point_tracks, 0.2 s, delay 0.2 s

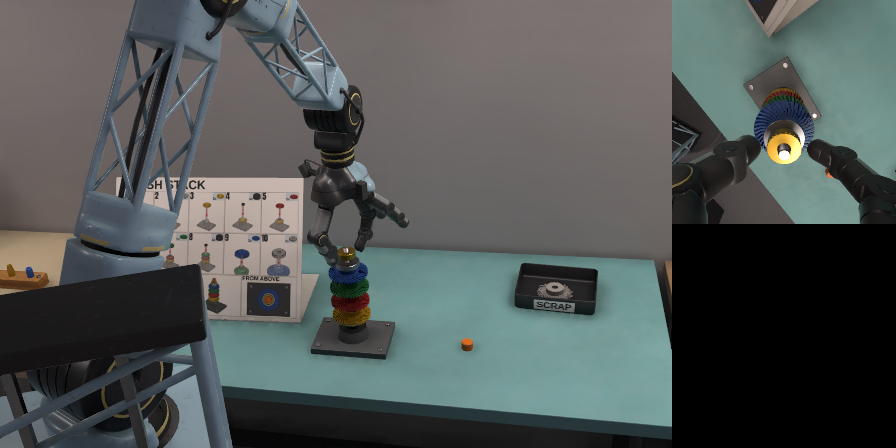R 19 44 1543, 9 88 47, 74 -37 56, 45, tips 0 -35 176, 30 124 157, 0 33 178, -30 124 157. Camera 975, -8 -88 -47
0: (339.8, 188.9, 1.487)
1: (332.3, 253.3, 1.525)
2: (357.7, 239.8, 1.562)
3: (0.000, -0.035, 0.176)
4: (0.030, 0.124, 0.157)
5: (0.000, 0.033, 0.178)
6: (-0.030, 0.124, 0.157)

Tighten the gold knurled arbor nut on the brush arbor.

0: (339.6, 189.0, 1.487)
1: (344.5, 255.3, 1.514)
2: (345.3, 238.0, 1.571)
